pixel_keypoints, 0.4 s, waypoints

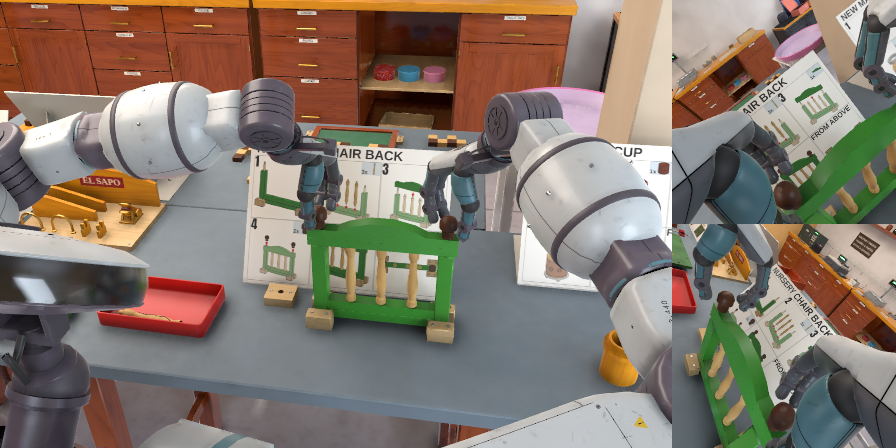R 196 -5 1112, 3 85 53, -47 -46 76, 48, tips 21 23 154, 33 92 155, 9 92 154. L -33 -25 1154, 3 85 53, -36 50 -79, 48, tips 22 -23 153, 34 -92 155, 9 -92 155. Camera 1634, -2 -85 -53

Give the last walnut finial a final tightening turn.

R618400501628501512597487490t500506500i500496500m500495500 L479386501478490503483466498t500494500i500505500m500505500
